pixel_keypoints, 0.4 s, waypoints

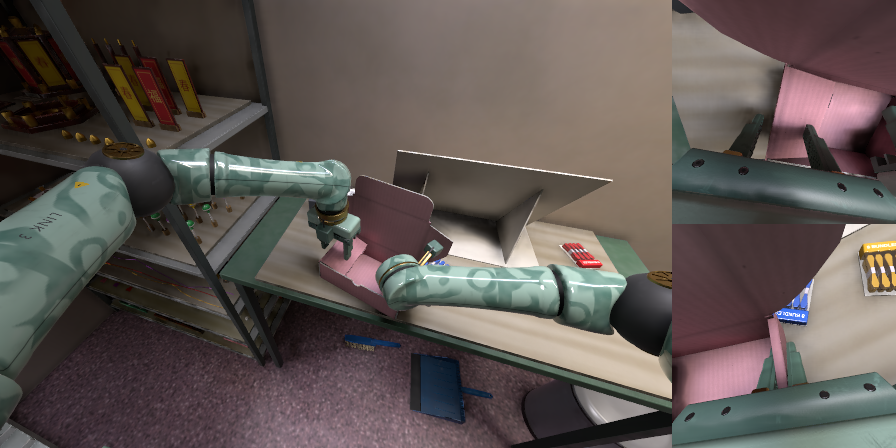R 182 143 597, 34 22 91, 84 37 -40, 9. L 0 62 613, 6 68 74, 83 37 -41, 56. Base. Head 11 43. Camera 547, 0 -73 -69

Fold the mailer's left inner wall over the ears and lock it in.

R568589507569584502576590509 L487511550513540575490523571 B500500500
